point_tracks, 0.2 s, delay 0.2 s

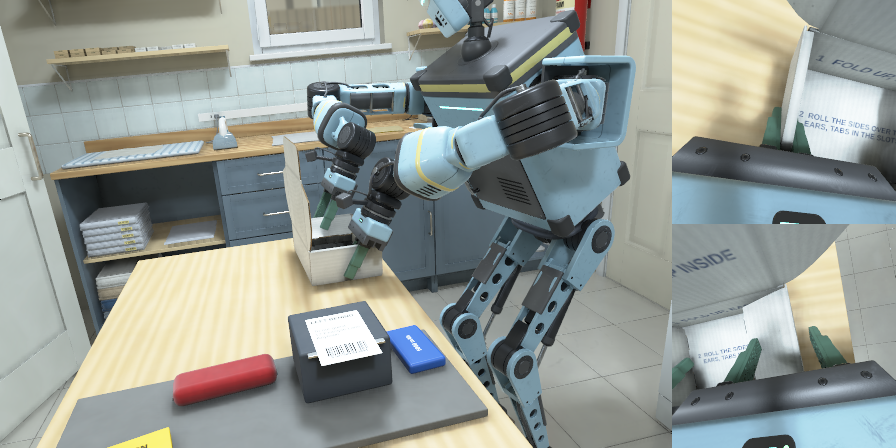R -34 -10 1166, -40 90 16, -24 -27 93, 67. L 27 96 986, -41 89 17, -24 -28 93, 9. Base. Camera 1220, -9 -95 -31
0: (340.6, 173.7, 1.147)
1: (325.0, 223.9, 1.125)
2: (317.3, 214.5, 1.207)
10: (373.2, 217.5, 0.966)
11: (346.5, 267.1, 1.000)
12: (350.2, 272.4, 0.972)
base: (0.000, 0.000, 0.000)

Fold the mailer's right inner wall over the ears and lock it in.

0: (341.5, 187.4, 1.166)
1: (325.0, 235.8, 1.152)
2: (318.9, 227.9, 1.217)
10: (373.4, 217.5, 0.966)
11: (346.8, 267.7, 0.996)
12: (349.3, 271.3, 0.977)
